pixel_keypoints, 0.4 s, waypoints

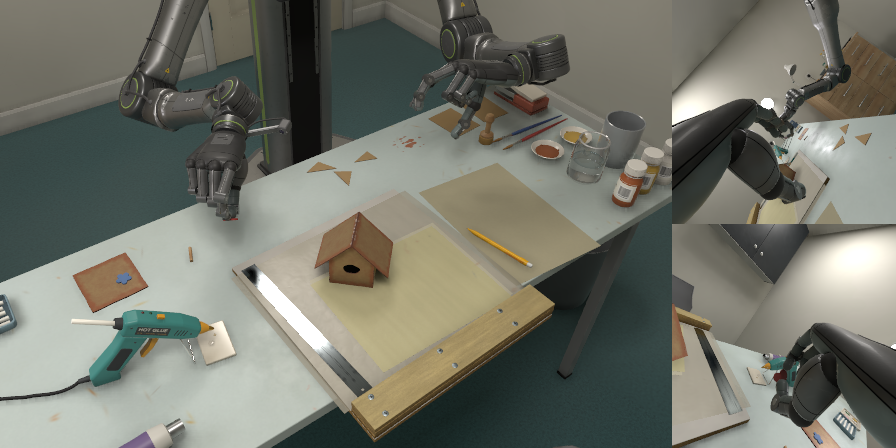R -186 -4 1049, -4 100 4, -8 4 -100, 9, tips 21 36 128, 21 72 130, 7 53 77, -12 50 68, -26 49 62. L 203 -212 1221, -57 80 17, 77 45 44, 90, tips 18 -2 148, 28 -109 150, 7 -109 149, -12 -48 79, -25 -46 71. Camera 1557, 0 -74 -68

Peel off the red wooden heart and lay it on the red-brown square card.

R333429487330527509328533518t501505498i501495498m500500500r500500500l500500500 L637262500618359499582317501t500500500i500500500m500501500r500500500l500500500
